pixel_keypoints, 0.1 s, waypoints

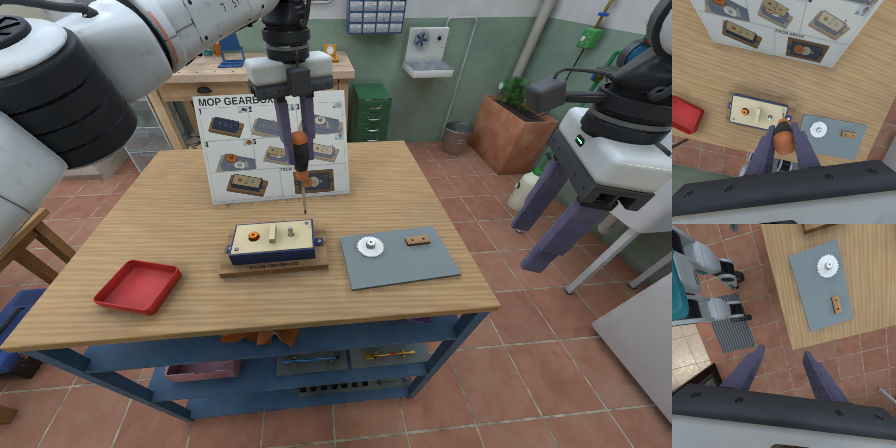R 279 25 372, -1 71 70, 31 -67 68, 71. L -72 -138 509, 0 71 70, 89 -33 33, 29. Camera 1368, 0 -71 -70

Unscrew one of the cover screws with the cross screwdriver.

R747417500698563496685491504 L456299502467394493459398511
